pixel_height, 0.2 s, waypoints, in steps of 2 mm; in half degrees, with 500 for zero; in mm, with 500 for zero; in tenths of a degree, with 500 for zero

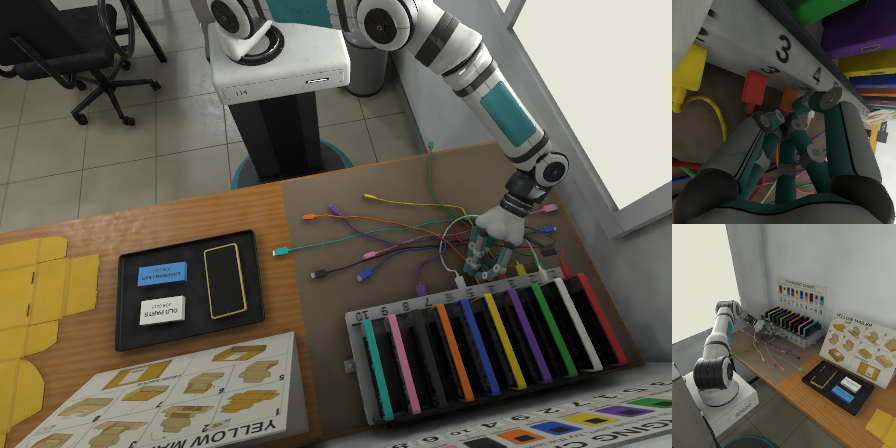R 295 751 207, -39 67 -63, -91 -19 36, 1, tips 0 -8 149, 26 -7 142, 7 0 149, 0 10 150, -5 1 149. Base. Camera 1599, -2 92 39, 100 2 0

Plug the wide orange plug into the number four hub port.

R473268424500500498514t500516490i498499500m485486488r511479487l520504488 B500500500
